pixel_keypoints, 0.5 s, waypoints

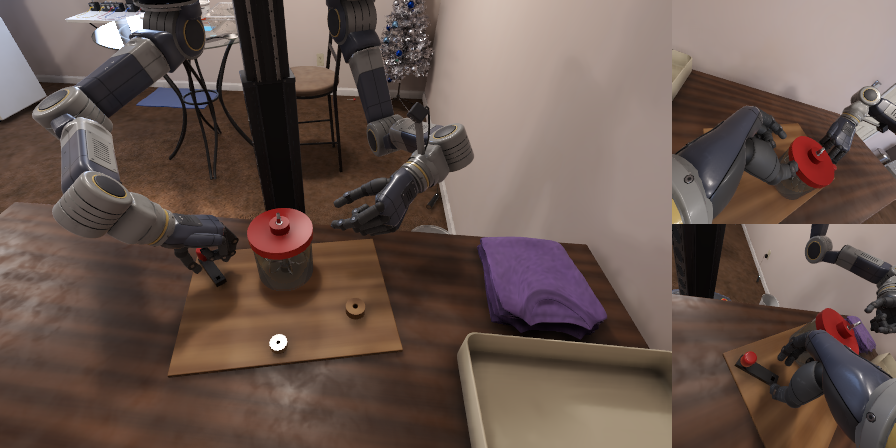R -241 69 646, 0 73 68, 77 -44 47, 38, tips 15 20 124, 24 73 125, 6 73 125, -10 40 66, -22 39 60. L 7 -19 586, -91 25 32, 7 -67 74, 25, tips 14 -19 124, 15 -74 125, 6 -44 74, -10 -40 66, -21 -39 60. Base. Camera 556, 0 -73 -68

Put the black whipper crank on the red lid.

R364509551365585543394561546t500500500i500500500m500500500r500500501l500499499 L570453500503471497502494503t500500500i500500500m500500500r500500500l500500500 B500500500
